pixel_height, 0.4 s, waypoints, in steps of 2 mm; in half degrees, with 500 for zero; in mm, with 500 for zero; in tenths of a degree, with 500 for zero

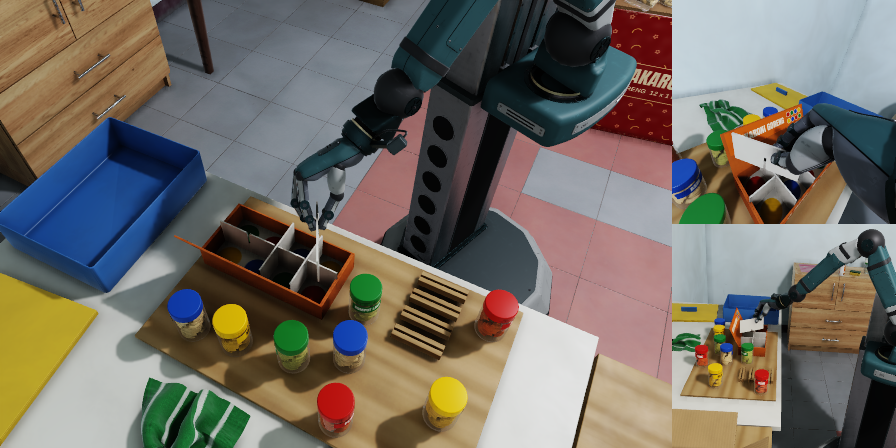R -28 677 531, -6 84 -55, -100 -8 0, 0, tips 15 39 124, 22 52 125, 4 52 125. Base. Camera 1632, 0 79 61, 100 0 0

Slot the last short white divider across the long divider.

R316221478500500500500t501510497i499494498m500496498 B597490374
